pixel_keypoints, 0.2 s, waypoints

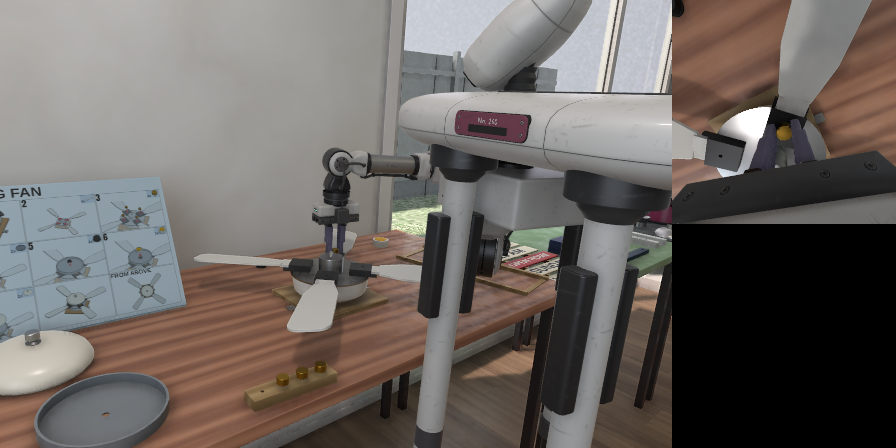R -4 63 1277, -4 96 27, 90 -8 42, 20. Base. Camera 490, 4 -97 -25

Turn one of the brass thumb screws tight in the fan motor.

R499467499491536501502533498
